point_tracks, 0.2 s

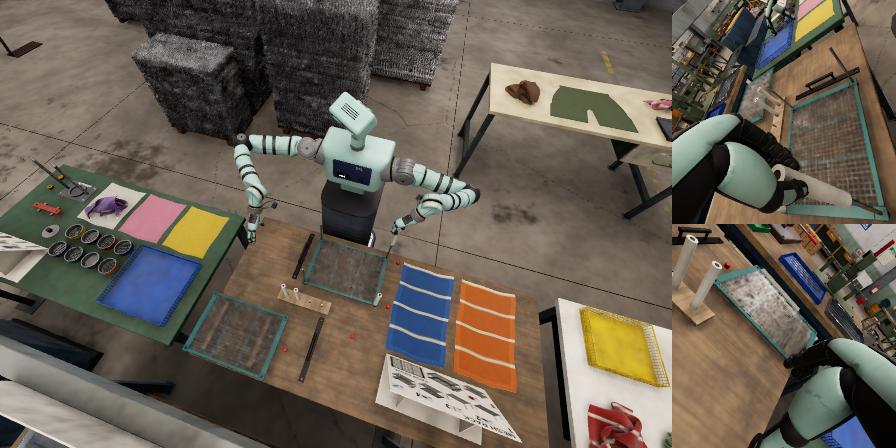R -364 43 1271, -2 53 85, -31 80 -51, 81, tips 13 -10 103, 18 89 104, 3 90 105. L 275 30 1201, -3 53 85, 95 -24 18, 9, tips 14 -27 104, 17 -49 105, 3 -50 105. Base. Camera 2125, 2 -53 -85
0: (250.8, 218.2, 1.170)
1: (261.8, 223.5, 1.297)
2: (251.9, 241.1, 1.246)
3: (0.013, -0.010, 0.103)
4: (0.018, 0.089, 0.104)
5: (0.003, 0.090, 0.105)
10: (403.8, 214.6, 1.100)
11: (400.3, 228.9, 1.204)
12: (394.2, 230.5, 1.199)
13: (0.014, -0.027, 0.104)
14: (0.017, -0.049, 0.105)
15: (0.003, -0.050, 0.105)
base: (0.000, 0.000, 0.000)

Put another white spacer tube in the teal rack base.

0: (250.7, 218.2, 1.170)
1: (261.8, 223.5, 1.297)
2: (251.8, 241.2, 1.246)
10: (403.0, 214.9, 1.101)
11: (398.9, 229.5, 1.205)
12: (394.8, 230.7, 1.201)
13: (0.015, -0.046, 0.097)
14: (0.017, -0.038, 0.100)
15: (0.004, -0.043, 0.101)
